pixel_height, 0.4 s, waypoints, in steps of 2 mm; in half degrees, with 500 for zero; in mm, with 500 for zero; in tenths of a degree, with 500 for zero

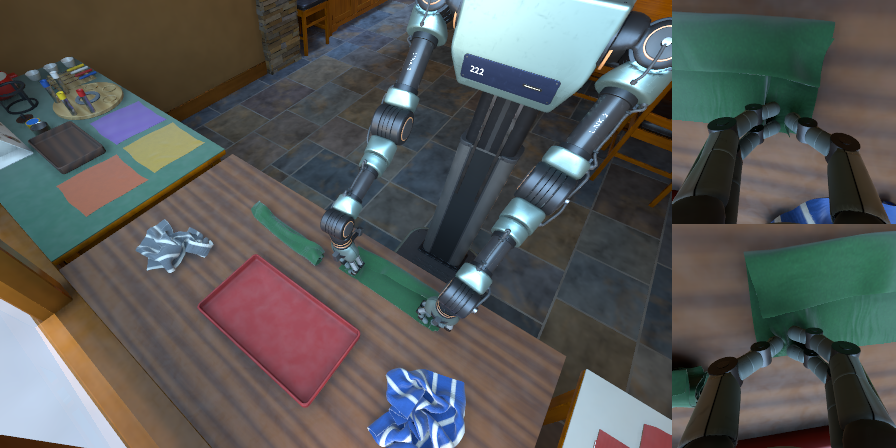R 44 928 558, 17 98 3, 77 -11 -63, 4, tips 0 -10 143, 12 12 146, -12 10 145. L 275 928 379, -2 98 18, 79 12 -60, 4, tips 0 10 143, 12 -13 147, -12 -11 145. Base. Camera 1724, 0 78 62, 100 0 0

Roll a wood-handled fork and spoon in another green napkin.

R350266397500499499496t500504499i500494498m500497500 L430318397500500500496t500497499i500506497m500504499 B500500500
